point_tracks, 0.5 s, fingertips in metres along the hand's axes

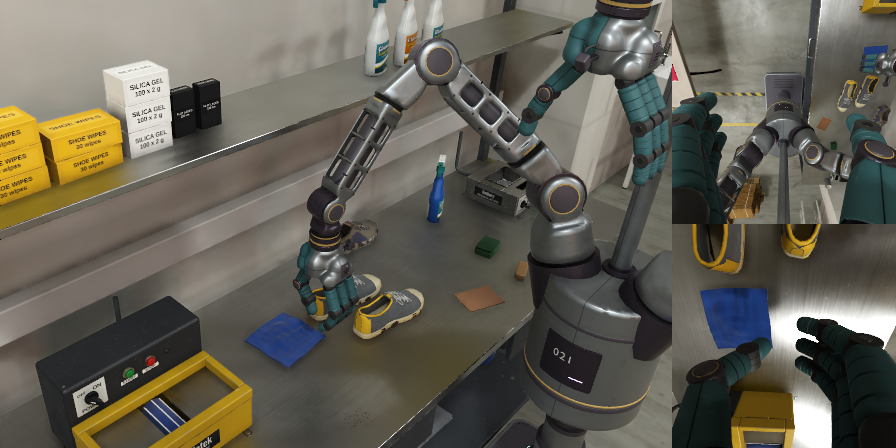R -39 247 1880, -4 84 54, 78 37 -51, 39, tips 0 -36 231, 37 32 234, 0 32 234, -37 32 234. L 455 -147 1218, -5 85 52, -73 -39 56, 202, tips 0 120 232, 37 -117 234, 0 -117 234, -37 -117 234. Camera 1373, 5 -85 -53
0: (322.4, 277.0, 1.815)
1: (313.0, 306.7, 1.895)
2: (329.1, 315.8, 1.864)
3 thumb: (0.000, -0.036, 0.231)
4 index: (0.037, 0.032, 0.234)
5 middle: (0.000, 0.032, 0.234)
6 ring: (-0.037, 0.032, 0.234)
10: (602.5, 78.5, 1.155)
11: (531.0, 123.6, 1.280)
12: (646.1, 162.7, 1.156)
13 thumb: (0.000, 0.120, 0.232)
14 index: (0.037, -0.117, 0.234)
15 middle: (0.000, -0.117, 0.234)
16 ring: (-0.037, -0.117, 0.234)

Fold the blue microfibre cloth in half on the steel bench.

0: (310.2, 300.1, 1.875)
1: (300.3, 327.5, 1.955)
2: (316.0, 337.1, 1.926)
3 thumb: (0.000, -0.035, 0.232)
4 index: (0.037, 0.033, 0.234)
5 middle: (0.000, 0.033, 0.234)
6 ring: (-0.037, 0.033, 0.234)
10: (602.3, 78.6, 1.155)
11: (530.8, 123.6, 1.280)
12: (645.9, 162.7, 1.156)
